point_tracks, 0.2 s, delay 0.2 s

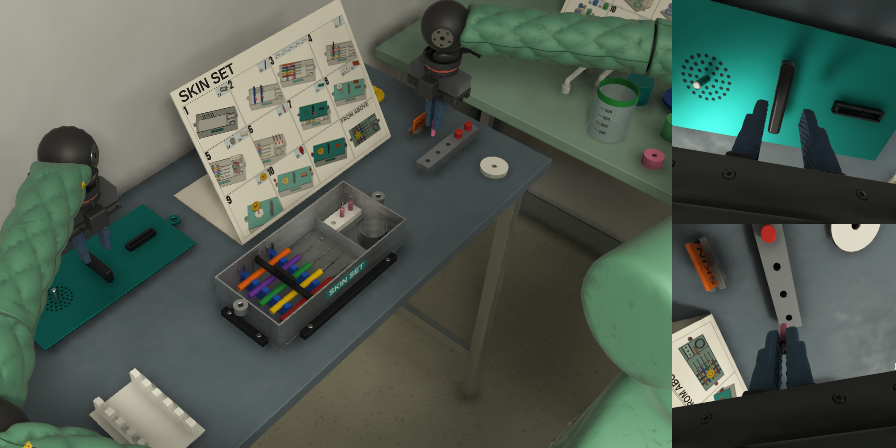R 188 -197 1586, -1 70 71, 74 48 -46, 6. L -408 42 1406, -1 70 71, 67 -52 53, 32. Camera 1099, 1 -70 -71
0: (439.8, 67.4, 1.501)
1: (427.8, 117.1, 1.593)
2: (438.8, 122.9, 1.580)
10: (79.4, 196.1, 1.321)
11: (106.4, 239.5, 1.420)
12: (81.1, 255.9, 1.393)

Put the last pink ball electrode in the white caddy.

0: (398.7, 87.6, 1.437)
1: (389.3, 138.5, 1.528)
2: (399.3, 144.1, 1.517)
10: (79.6, 196.1, 1.322)
11: (106.6, 239.5, 1.421)
12: (81.3, 255.8, 1.394)
